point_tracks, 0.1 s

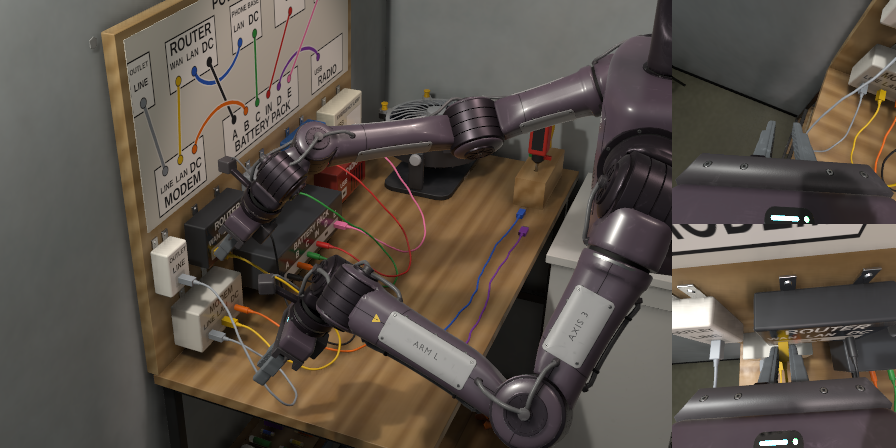R -195 45 1683, -52 59 63, 42 -47 78, 14. L -111 226 1478, -56 67 48, 13 -51 85, 24. Base. Camera 1085, -1 -86 -50
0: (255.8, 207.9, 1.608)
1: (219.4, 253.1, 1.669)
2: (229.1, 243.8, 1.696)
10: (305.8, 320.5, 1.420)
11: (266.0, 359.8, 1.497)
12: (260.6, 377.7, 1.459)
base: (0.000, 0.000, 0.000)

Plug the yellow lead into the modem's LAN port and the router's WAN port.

0: (256.1, 208.3, 1.609)
1: (217.8, 254.4, 1.667)
2: (230.3, 242.4, 1.701)
10: (306.5, 320.5, 1.420)
11: (266.5, 359.7, 1.496)
12: (261.1, 377.7, 1.459)
